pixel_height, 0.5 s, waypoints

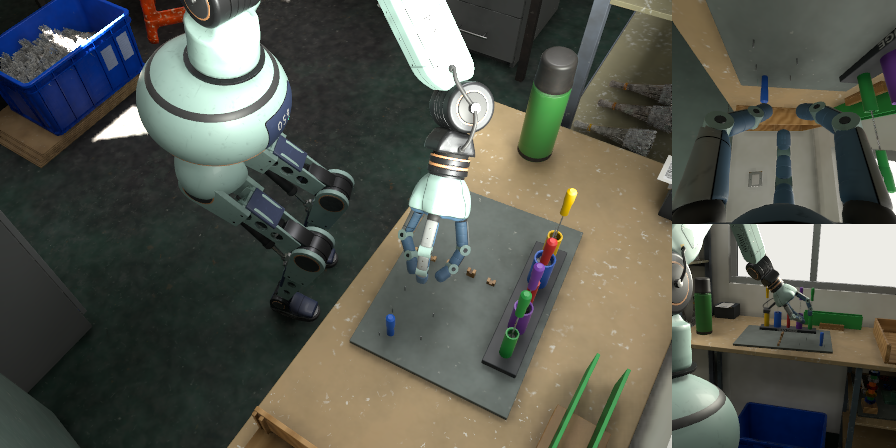R 79 792 489, -23 72 -65, 68 -36 -64, 32, tips 0 -24 146, 21 13 147, -21 12 147. Base. Camera 905, -6 80 59, 100 8 0

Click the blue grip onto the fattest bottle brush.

R403284086499516502501t500500500i500500500m500500500 B500500500
